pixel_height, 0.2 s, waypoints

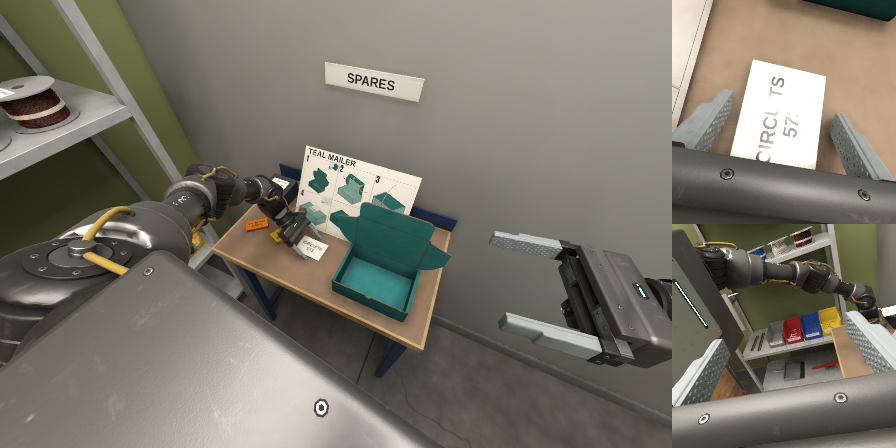R 199 260 137, -94 7 33, 34 11 94, 110. L -92 755 520, 60 73 -32, -47 0 -88, 92. Base. Camera 771, 0 77 64, 100 0 0

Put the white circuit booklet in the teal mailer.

R506275511 L310245016500500500497
